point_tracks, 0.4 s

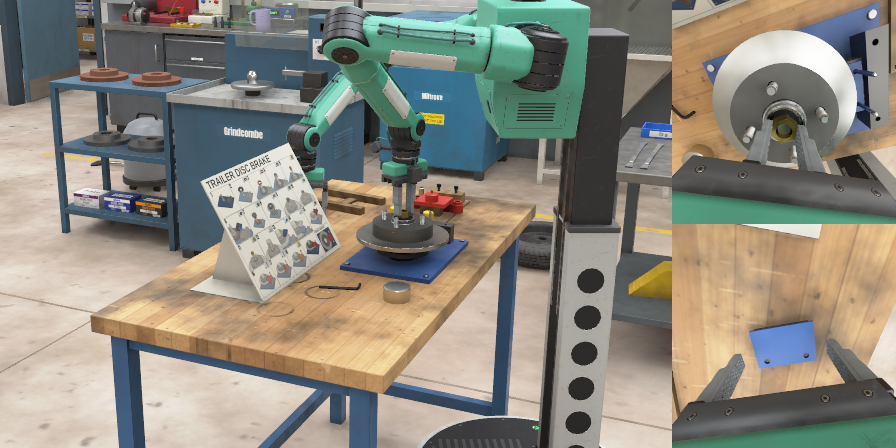R -91 -36 2636, -1 96 29, -100 -4 9, 104. L 167 -37 2333, -1 95 30, 78 -18 60, 29. Base. Camera 806, 0 -95 -30
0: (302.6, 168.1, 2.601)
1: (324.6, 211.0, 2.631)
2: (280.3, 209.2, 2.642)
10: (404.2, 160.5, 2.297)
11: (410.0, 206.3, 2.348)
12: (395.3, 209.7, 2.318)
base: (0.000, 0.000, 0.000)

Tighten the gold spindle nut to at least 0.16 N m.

0: (302.5, 168.2, 2.601)
1: (324.5, 211.1, 2.631)
2: (280.3, 209.3, 2.642)
10: (404.1, 160.2, 2.298)
11: (406.2, 208.0, 2.333)
12: (398.1, 207.5, 2.335)
